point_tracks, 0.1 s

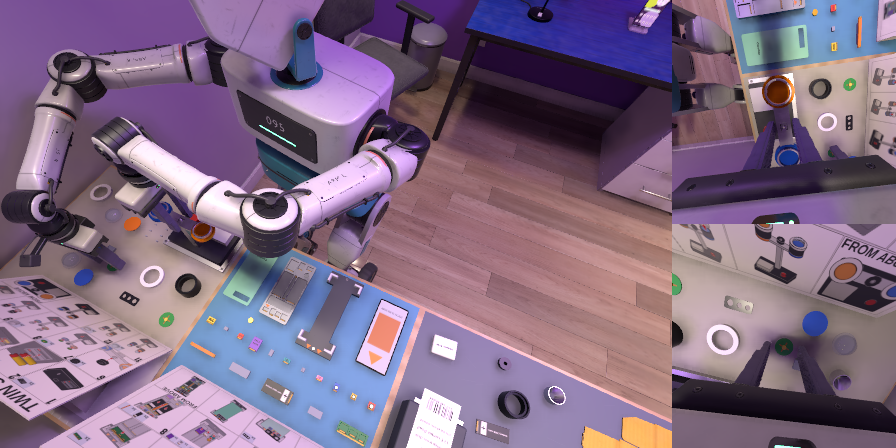R -586 96 854, -2 49 87, -95 -27 13, 51. L -367 -11 778, -2 50 87, -42 78 -46, 32. Base. Camera 826, 2 -49 -87
0: (77.3, 239.2, 0.749)
1: (119.9, 264.0, 0.849)
2: (96.4, 256.2, 0.858)
10: (156.1, 188.4, 0.674)
11: (171.9, 227.2, 0.766)
12: (186.1, 210.0, 0.790)
base: (0.000, 0.000, 0.000)

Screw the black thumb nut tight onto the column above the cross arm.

0: (77.2, 239.2, 0.749)
1: (119.9, 264.0, 0.849)
2: (96.3, 256.3, 0.858)
10: (154.1, 185.2, 0.663)
11: (170.3, 224.9, 0.755)
12: (184.8, 207.4, 0.779)
